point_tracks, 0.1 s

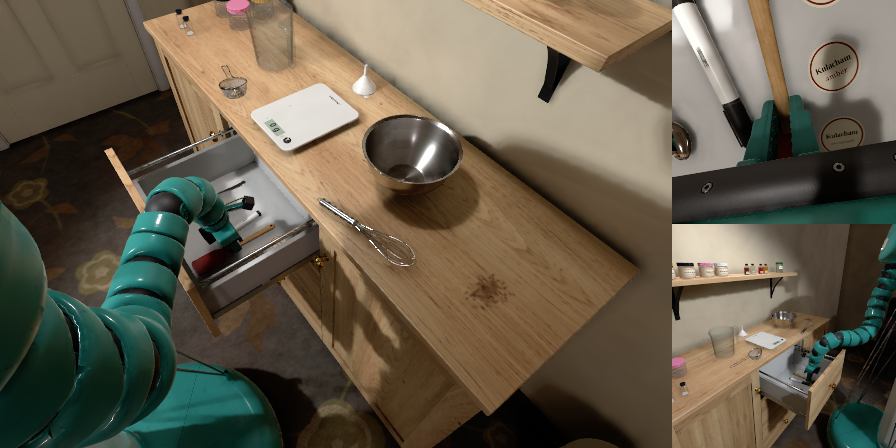R -256 52 1034, 14 50 86, 60 65 -47, 13. Camera 882, 1 -59 -80
0: (215.1, 219.8, 0.931)
1: (230.5, 239.4, 1.042)
2: (236.8, 248.1, 1.026)

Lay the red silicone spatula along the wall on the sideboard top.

0: (214.6, 215.7, 0.920)
1: (231.4, 237.0, 1.028)
2: (235.3, 242.6, 1.019)
